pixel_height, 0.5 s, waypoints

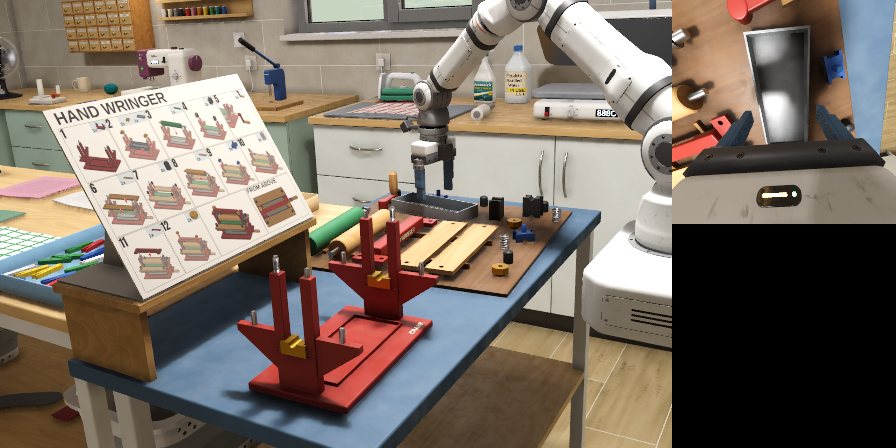R 204 460 1673, 0 100 0, 72 0 70, 91. Base. Camera 528, -2 30 95, 100 6 0

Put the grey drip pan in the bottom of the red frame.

R432202035500501500500 B500500500
